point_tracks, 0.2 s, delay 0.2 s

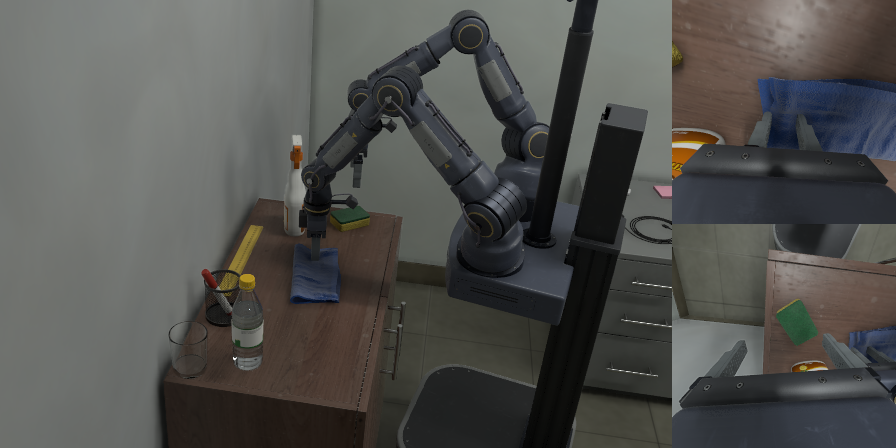R 53 -139 2167, -5 86 51, 3 51 -86, 110. L -53 70 2049, -5 86 51, 1 51 -86, 35. Camera 1124, 5 -86 -51
0: (357.2, 131.4, 2.107)
1: (353.2, 161.4, 2.223)
2: (355.8, 183.1, 2.112)
10: (316.2, 209.7, 1.988)
11: (314.3, 256.0, 2.026)
12: (314.5, 244.5, 2.073)

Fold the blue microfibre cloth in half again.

0: (357.0, 131.4, 2.107)
1: (353.1, 161.4, 2.224)
2: (355.6, 183.1, 2.112)
10: (316.0, 212.9, 1.981)
11: (314.2, 258.5, 2.022)
12: (314.4, 248.5, 2.063)
